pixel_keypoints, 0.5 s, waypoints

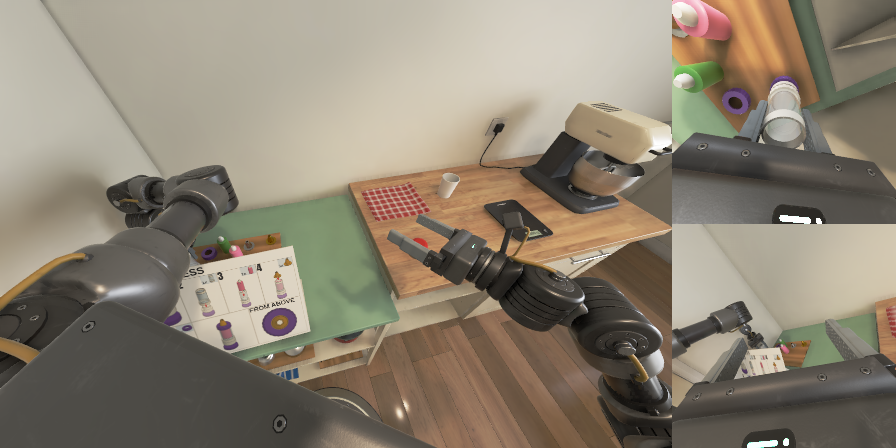R 145 7 435, -71 -47 52, 68 -26 69, 110. L -507 130 762, 0 68 74, -42 67 -61, 45. Camera 1615, 0 -67 -74

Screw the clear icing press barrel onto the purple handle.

R635555503555518503585491502 L333524505343558527360554482
